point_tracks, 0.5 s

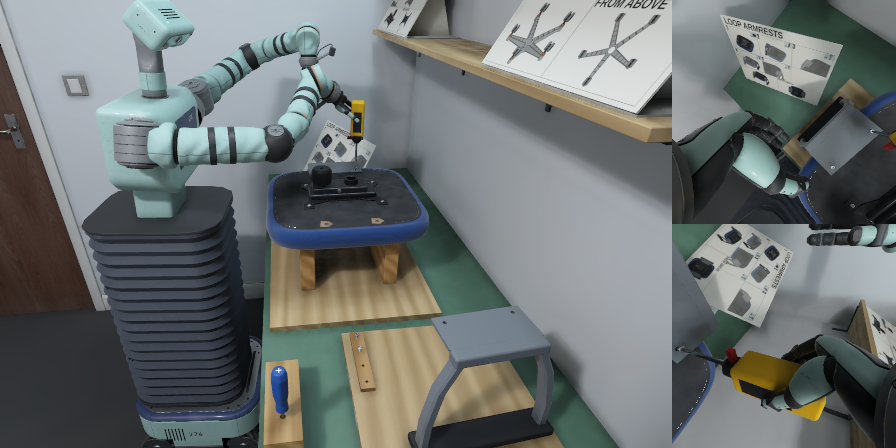R 66 -336 1319, 73 63 27, 10 -48 87, 37, tips 11 15 107, 18 64 107, 4 64 108. L -73 -409 1393, 8 97 -24, 9 -24 -97, 52, tips 12 -7 104, 18 -72 105, 3 -71 105. Base. Camera 767, 0 -88 -48
0: (328.2, 90.1, 1.287)
1: (355.4, 119.5, 1.295)
2: (356.3, 114.9, 1.344)
3: (0.011, 0.015, 0.107)
4: (0.018, 0.064, 0.107)
5: (0.004, 0.064, 0.108)
10: (311.0, 69.7, 1.422)
11: (313.7, 95.4, 1.359)
12: (312.9, 106.7, 1.428)
13: (0.012, -0.007, 0.104)
14: (0.018, -0.072, 0.105)
15: (0.003, -0.071, 0.105)
base: (0.000, 0.000, 0.000)

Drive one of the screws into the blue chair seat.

0: (327.4, 92.2, 1.289)
1: (354.7, 121.0, 1.304)
2: (355.4, 117.5, 1.340)
3: (0.013, 0.039, 0.102)
4: (0.017, 0.051, 0.105)
5: (0.003, 0.052, 0.105)
10: (310.8, 69.6, 1.421)
11: (313.5, 95.4, 1.358)
12: (312.7, 106.6, 1.427)
